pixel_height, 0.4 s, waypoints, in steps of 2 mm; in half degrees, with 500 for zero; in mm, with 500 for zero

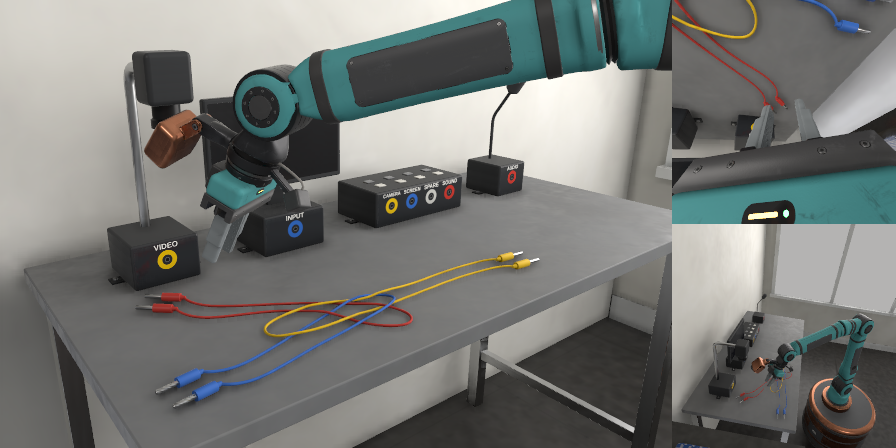R -162 300 780, -40 91 15, -36 0 -93, 31. Camera 1235, 0 32 95, 100 1 0

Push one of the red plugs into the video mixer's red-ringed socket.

R183280428506475521500
